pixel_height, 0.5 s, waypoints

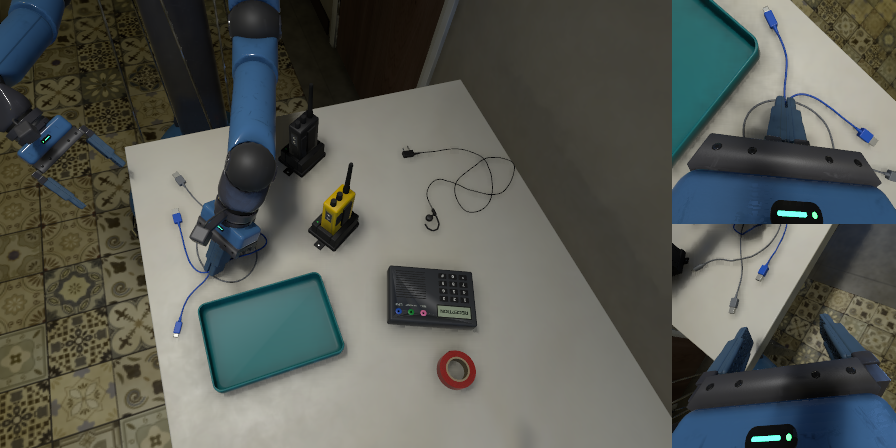R -385 728 461, 65 69 -31, -53 12 -84, 94. L -157 756 311, -33 87 -37, -75 0 66, 2. Camera 775, 7 88 47, 100 -8 0

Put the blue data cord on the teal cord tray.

R097181047 L204232181480511493498
